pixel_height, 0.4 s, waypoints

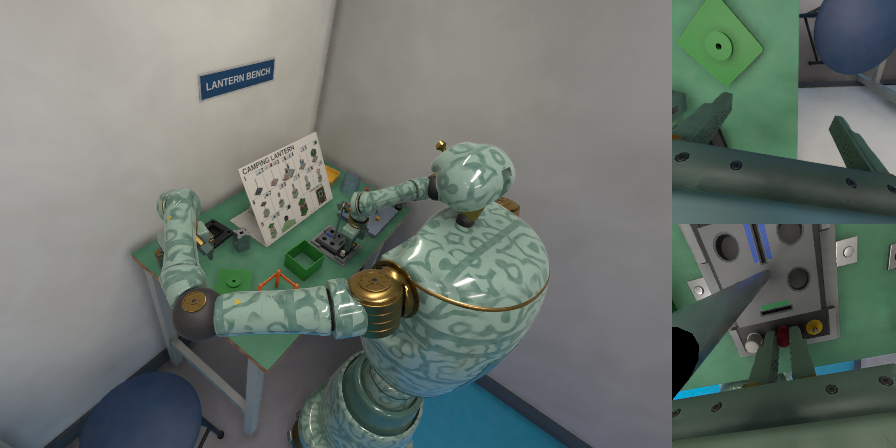R 229 886 845, 0 100 1, 57 -1 82, 14. L -249 777 594, 0 100 1, -76 1 -64, 110. Base. Camera 923, 14 67 73, 98 -20 0

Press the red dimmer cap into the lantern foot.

R347248024500500500486 L187263146 B500500500
